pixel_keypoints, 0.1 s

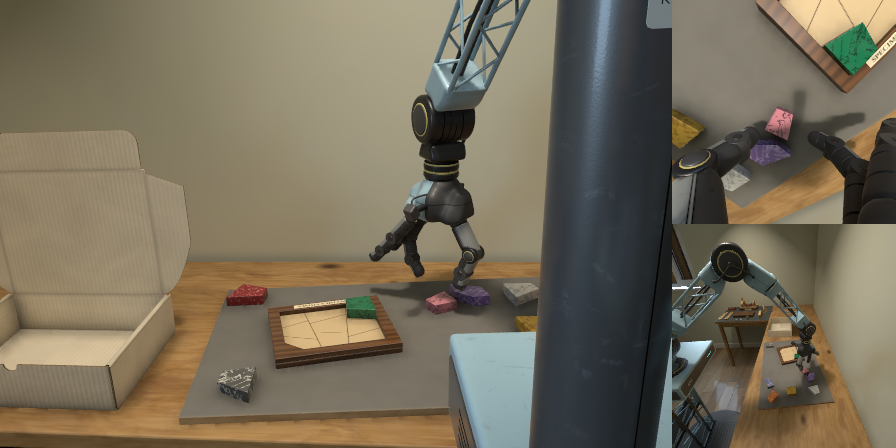R 184 85 1126, 3 94 34, -73 -21 65, 64, tips 0 -45 176, 30 122 160, 0 42 178, -30 124 157. Base. Camera 544, -5 -94 -33

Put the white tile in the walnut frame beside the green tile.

R634472510656570518608561500t500499500i500503497m500500500r500499501 B500500500
